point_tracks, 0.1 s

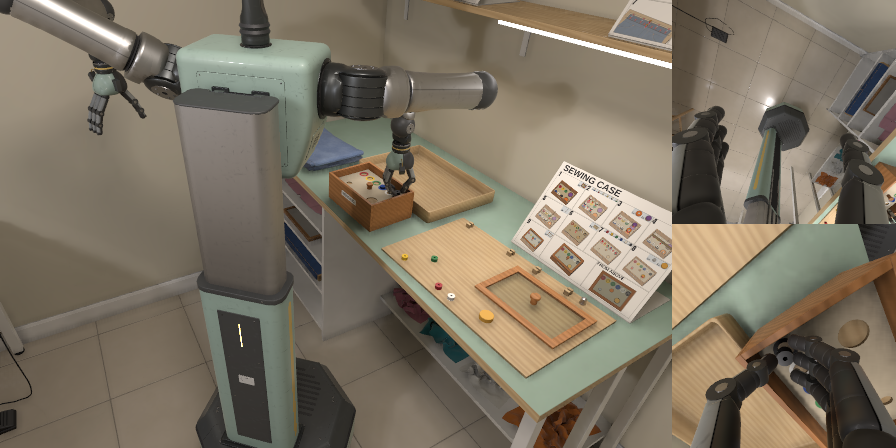R 213 -120 1612, 1 82 57, -100 3 -2, 17, tips 0 -16 145, 23 13 146, 0 18 147, -23 14 146. L -651 -311 1409, -2 82 57, 65 -42 63, 126, tips 0 76 145, 23 -74 147, 0 -74 147, -23 -74 147. Base. Camera 917, 2 -83 -56
0: (399.3, 156.5, 1.544)
1: (402.3, 188.0, 1.612)
2: (391.7, 188.3, 1.611)
3: (0.000, -0.016, 0.145)
4: (0.023, 0.013, 0.146)
5: (0.000, 0.018, 0.147)
6: (-0.023, 0.014, 0.146)
10: (107.9, 79.5, 1.341)
11: (140.4, 112.7, 1.455)
12: (94.5, 126.5, 1.362)
13: (0.000, 0.076, 0.145)
14: (0.023, -0.074, 0.147)
15: (0.000, -0.074, 0.147)
16: (-0.023, -0.074, 0.147)
base: (0.000, 0.000, 0.000)

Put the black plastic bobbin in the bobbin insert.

0: (398.7, 158.9, 1.549)
1: (399.5, 190.1, 1.617)
2: (393.3, 190.3, 1.617)
3: (0.000, -0.014, 0.145)
5: (0.000, 0.012, 0.145)
6: (-0.023, 0.013, 0.146)
10: (107.8, 79.5, 1.340)
11: (140.3, 112.7, 1.455)
12: (94.4, 126.5, 1.362)
